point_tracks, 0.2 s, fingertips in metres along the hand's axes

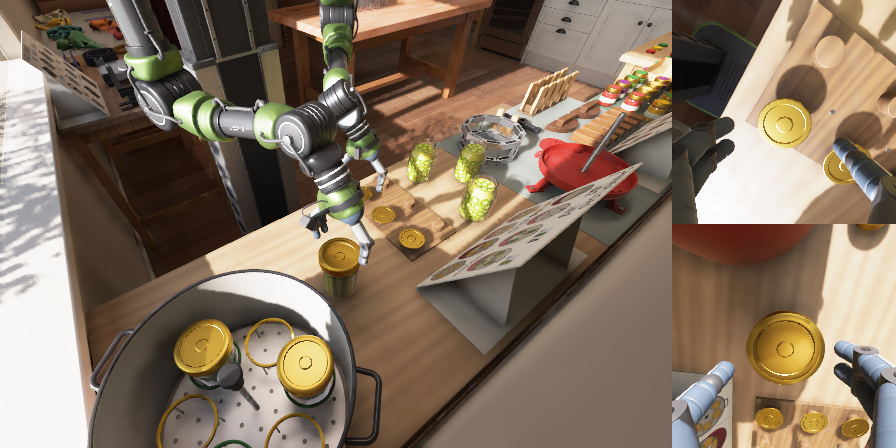R 10 39 615, 2 68 73, -75 -48 46, 95, tips 0 -57 145, 12 55 147, -12 55 147. L 72 -122 882, 1 68 73, 89 33 -32, 94, tips 0 56 145, 12 -55 146, -12 -55 146. Base. Camera 641, -2 -68 -73
0: (339.6, 197.8, 0.528)
1: (362.7, 257.7, 0.589)
2: (319.0, 228.4, 0.642)
3 thumb: (0.000, -0.057, 0.145)
4 index: (0.012, 0.055, 0.147)
5 middle: (-0.012, 0.055, 0.147)
10: (362.3, 143.9, 0.794)
11: (378.8, 186.0, 0.864)
12: (342.3, 174.8, 0.901)
13 thumb: (0.000, 0.056, 0.145)
14 index: (0.012, -0.055, 0.146)
15 middle: (-0.012, -0.055, 0.146)
base: (0.000, 0.000, 0.000)

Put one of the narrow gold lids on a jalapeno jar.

0: (338.5, 204.0, 0.538)
1: (361.3, 262.3, 0.599)
2: (318.4, 233.0, 0.653)
4 index: (0.012, 0.056, 0.147)
5 middle: (-0.012, 0.056, 0.147)
10: (363.1, 149.0, 0.806)
11: (377.2, 189.6, 0.878)
12: (344.8, 179.2, 0.910)
13 thumb: (0.000, 0.050, 0.145)
14 index: (0.012, -0.050, 0.147)
15 middle: (-0.012, -0.049, 0.146)
